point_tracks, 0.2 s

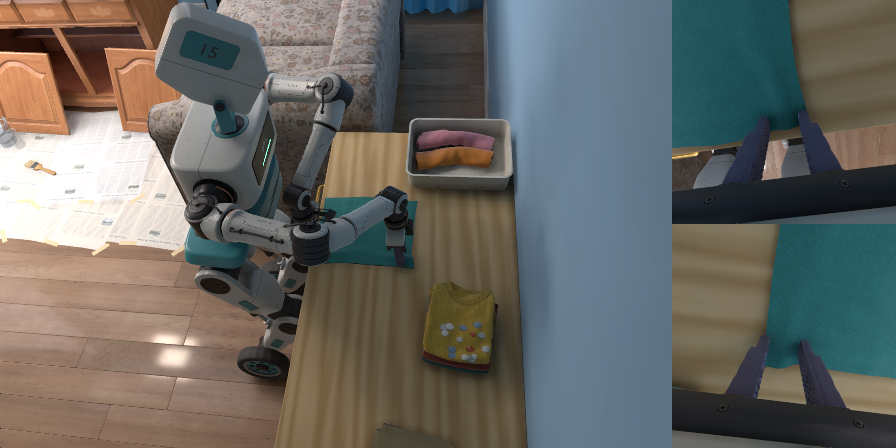R 192 93 1752, 17 60 78, 14 -80 59, 38. L -52 82 1797, 21 60 77, -14 80 -58, 38. Base. Camera 1493, -11 -60 -79
0: (396.7, 230.5, 1.658)
1: (399.5, 263.0, 1.734)
2: (401.0, 246.5, 1.769)
10: (308.2, 226.6, 1.704)
11: (316.3, 258.2, 1.780)
12: (319.3, 242.3, 1.814)
base: (0.000, 0.000, 0.000)

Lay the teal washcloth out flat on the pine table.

0: (396.4, 227.0, 1.641)
1: (399.3, 259.4, 1.719)
2: (400.8, 242.6, 1.752)
10: (307.3, 222.5, 1.687)
11: (315.7, 254.3, 1.764)
12: (318.8, 238.3, 1.797)
